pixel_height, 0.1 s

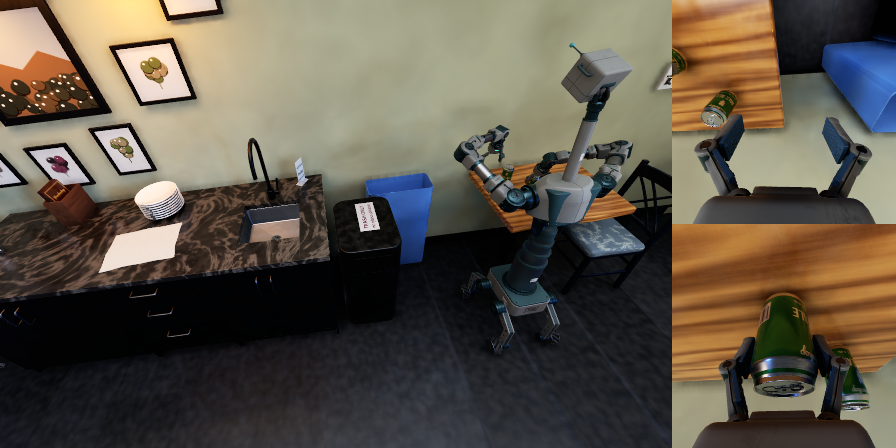R 1191 1257 1670, 0 94 33, -100 1 -1, 71. L 880 1089 1675, 2 99 14, -100 2 3, 96. Base. Camera 1330, -6 67 74, 100 9 0

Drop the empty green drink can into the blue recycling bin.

R532180072500500500489 L489161241
